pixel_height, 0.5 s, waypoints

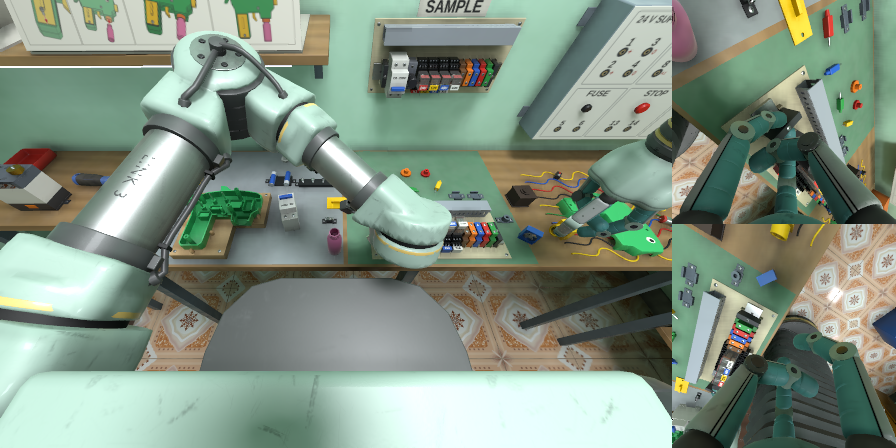R 397 327 229, 0 100 0, 0 0 -100, 30, tips 0 27 106, 18 11 146, -18 10 146. L 110 428 291, 10 82 56, -8 -56 83, 16, tips 0 -28 106, 9 0 147, -12 -1 148. Base. Head 0 55. Camera 476, 0 82 58, 100 0 0

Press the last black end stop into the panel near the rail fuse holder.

R571223149500500500501t500500499i501500500m500500500 L385229041500500500485t500500499i486500494m515501493 B500500500
